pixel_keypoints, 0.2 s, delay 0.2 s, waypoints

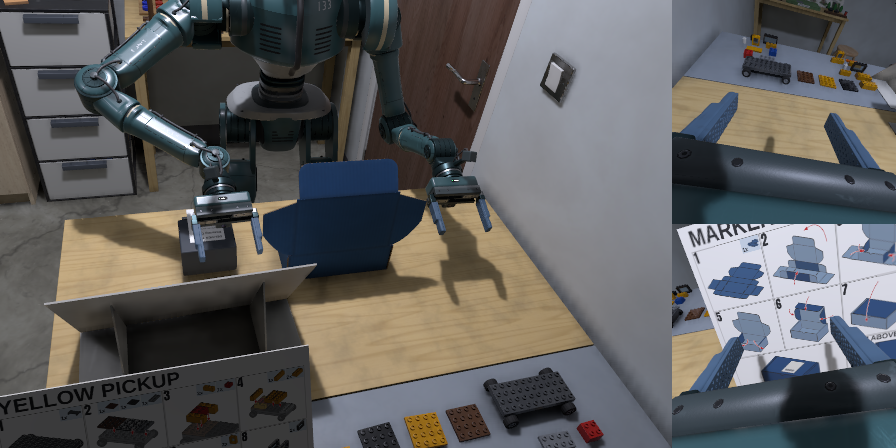R -204 52 1054, 26 86 -45, -94 12 -32, 100. L 283 6 1193, 17 86 -47, -97 6 -23, 100. Base. Camera 926, 12 -74 -66

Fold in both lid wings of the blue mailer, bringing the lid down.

R389463501429534501368545500 L610436498 B500500500
